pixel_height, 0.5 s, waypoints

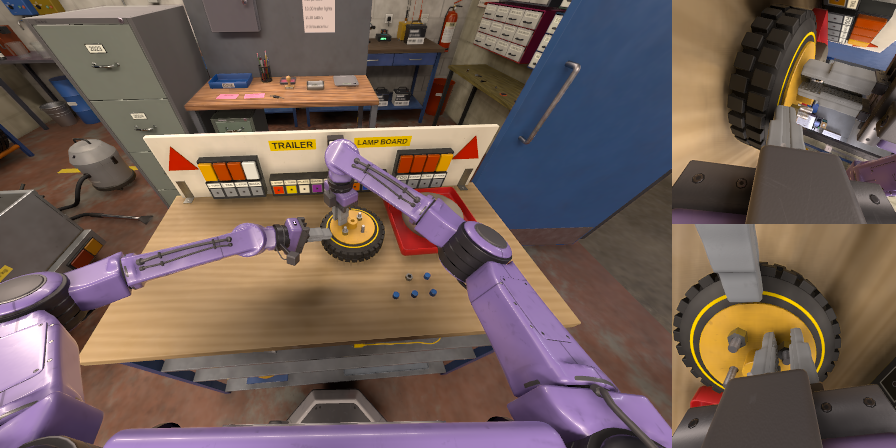R 12 494 469, 0 100 0, -56 0 83, 16. L -28 502 414, 85 36 39, 33 -93 15, 0. Base. Head -1 48. Camera 568, 0 74 67, 100 0 0

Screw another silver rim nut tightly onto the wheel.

R340215073500648499484 L325234061499500502501 B500500500
